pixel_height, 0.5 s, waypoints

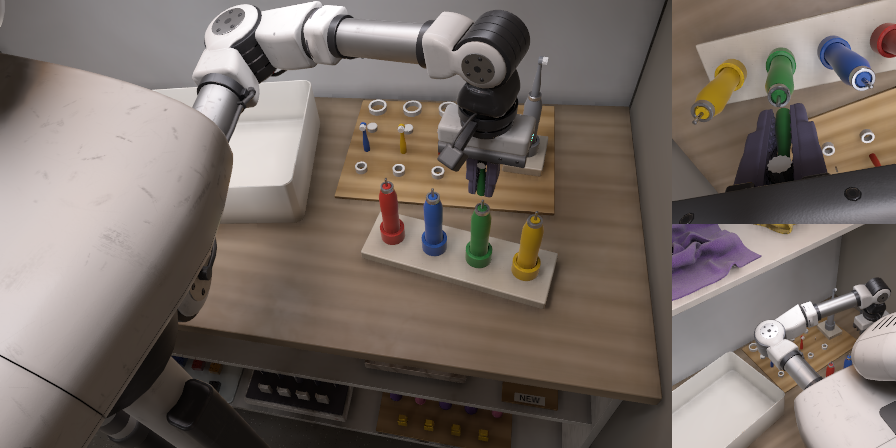R 113 601 515, 1 100 0, -92 1 40, 12. Base. Camera 800, -12 78 61, 99 16 0

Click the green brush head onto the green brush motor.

R483186201500500500488 B500500500
